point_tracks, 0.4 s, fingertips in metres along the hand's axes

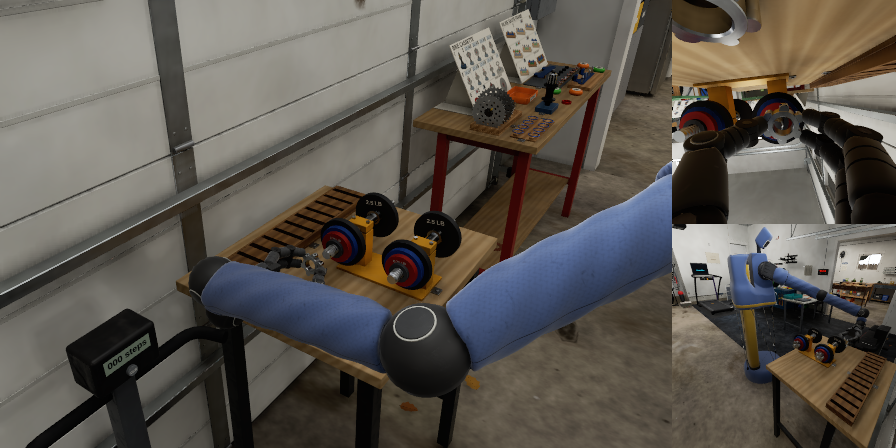R -62 94 1299, 55 -24 80, -80 -44 41, 41, tips 0 -31 176, 15 32 178, -15 32 178. Base. Camera 831, 1 -86 -50
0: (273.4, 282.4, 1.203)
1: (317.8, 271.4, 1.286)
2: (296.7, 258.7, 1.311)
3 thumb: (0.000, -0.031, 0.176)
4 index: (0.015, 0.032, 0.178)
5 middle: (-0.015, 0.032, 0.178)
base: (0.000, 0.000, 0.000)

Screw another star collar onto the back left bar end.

0: (282.1, 286.6, 1.212)
1: (323.9, 264.0, 1.288)
2: (307.1, 257.0, 1.309)
3 thumb: (0.000, -0.011, 0.169)
4 index: (0.015, 0.015, 0.173)
5 middle: (-0.015, 0.015, 0.173)
